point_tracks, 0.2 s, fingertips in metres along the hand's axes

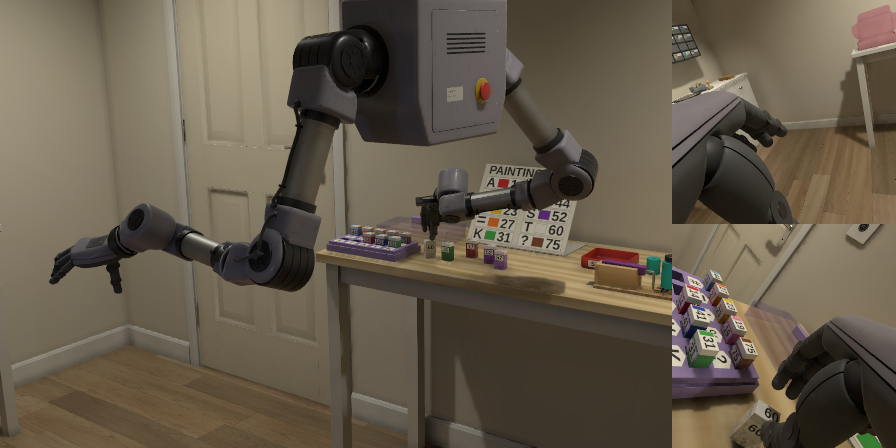R 253 20 2122, -1 86 50, -16 -50 85, 29, tips 15 25 124, 22 69 125, 5 69 125, -11 40 66, -27 37 59. L -503 113 1608, -27 77 57, 95 32 3, 96, tips 15 12 123, 26 -105 124, 5 -106 125, -16 -106 122, -40 -102 103. Base. Camera 572, -3 -97 -22
0: (432.2, 191.0, 2.061)
1: (431.2, 235.0, 2.101)
2: (426.4, 225.8, 2.143)
3 thumb: (0.015, 0.025, 0.124)
4 index: (0.022, 0.069, 0.125)
5 middle: (0.005, 0.069, 0.125)
6 ring: (-0.011, 0.040, 0.066)
7 little: (-0.027, 0.037, 0.059)
10: (95.0, 233.3, 1.539)
11: (116.3, 287.1, 1.610)
12: (62.1, 269.2, 1.607)
13 thumb: (0.015, 0.012, 0.123)
14 index: (0.026, -0.105, 0.124)
15 middle: (0.005, -0.106, 0.125)
16 ring: (-0.016, -0.106, 0.122)
17 little: (-0.040, -0.102, 0.103)
base: (0.000, 0.000, 0.000)

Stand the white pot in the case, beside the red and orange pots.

0: (432.1, 195.5, 2.070)
1: (431.1, 239.2, 2.109)
2: (426.4, 229.9, 2.151)
4 index: (0.023, 0.069, 0.125)
5 middle: (0.005, 0.068, 0.125)
7 little: (-0.027, 0.038, 0.059)
10: (94.9, 233.2, 1.540)
11: (116.2, 287.0, 1.610)
12: (62.0, 269.1, 1.607)
